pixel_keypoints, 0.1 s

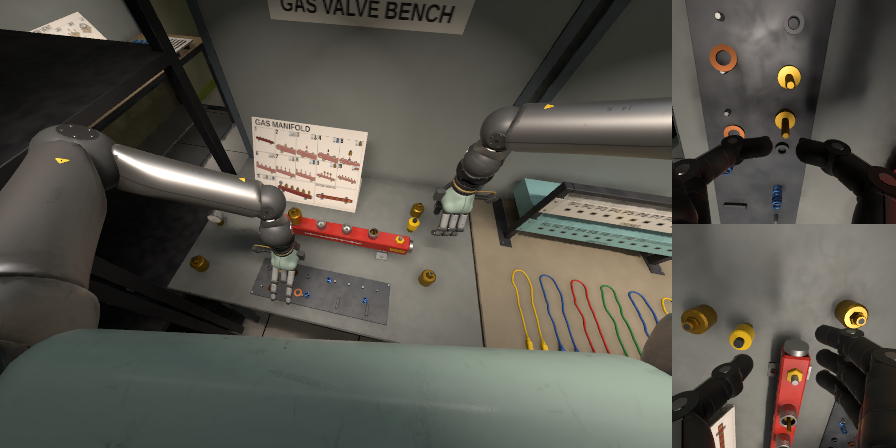R 310 -10 683, -1 55 84, -3 84 -55, 55, tips 0 -37 144, 23 35 146, 0 36 147, -23 36 147. L -138 141 730, 0 54 84, 22 -82 53, 18, tips 0 19 129, 23 -103 129, 0 -17 131, -23 -102 129. Base. Head 2 57. Camera 748, 0 -54 -84

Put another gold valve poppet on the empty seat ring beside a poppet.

R621454501600476504605512497t500499500i500500500m500500500r500500500 L450543521458560515455573522t500500500i500500500m500501499r500500500 B500500500
